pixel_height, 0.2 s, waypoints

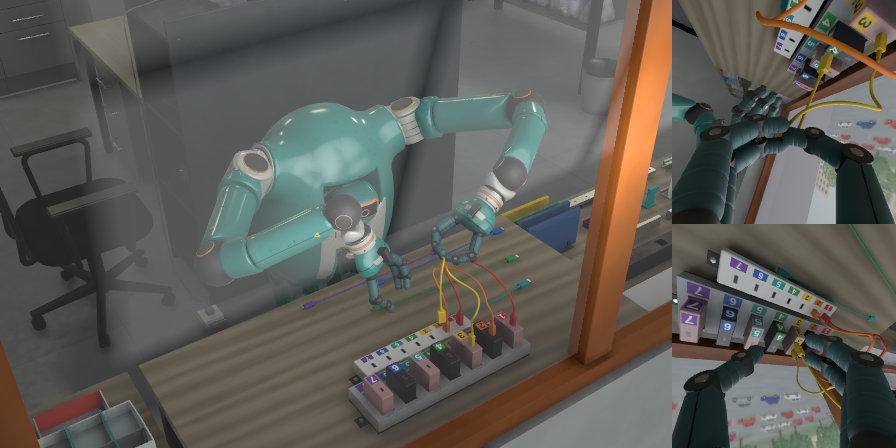R 86 1029 1271, 44 90 2, 44 -23 87, 45, tips 0 -32 145, 12 31 147, -12 30 146. L 184 973 1317, -66 55 -51, 72 26 -64, 0, tips 0 7 129, 12 -3 131, -12 -2 130. Base. Camera 1233, -2 55 83, 100 4 0

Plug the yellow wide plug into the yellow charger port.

R394294204499498501501t500500500i500500500m500500500 L440257261502498502500t500488491i500509493m500510494
